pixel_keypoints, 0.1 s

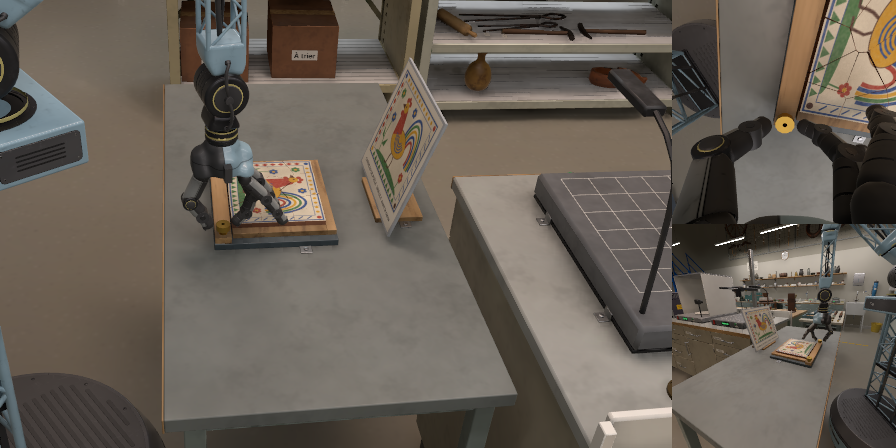R -220 -13 1624, -7 81 58, 95 -12 28, 34, tips 0 -29 175, 30 110 167, 0 28 178, -30 112 167. Base. Camera 1013, 7 -81 -58

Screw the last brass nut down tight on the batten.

R386410500374497493398480506t500500500i500511492m500501500r500511491
